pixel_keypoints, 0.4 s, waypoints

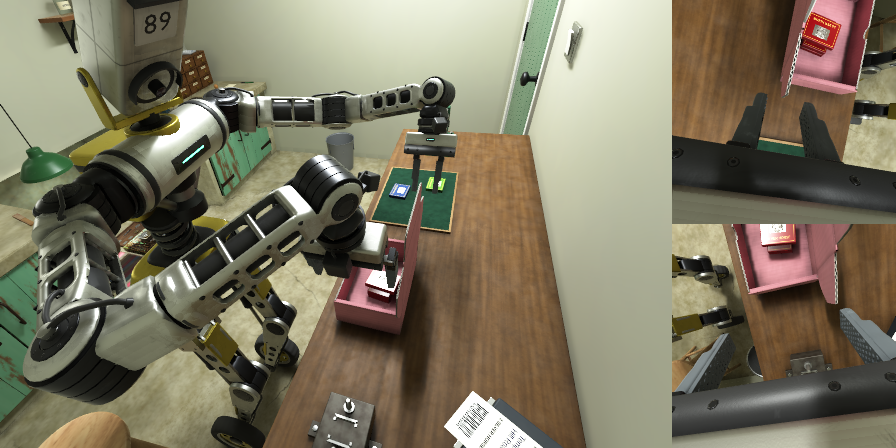R 29 78 542, 18 55 81, 95 13 -30, 110. L 208 -86 792, -8 98 19, -94 -14 32, 36. Camera 639, -9 -77 -63

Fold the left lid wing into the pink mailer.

R507520495481572491559595488 L594365501
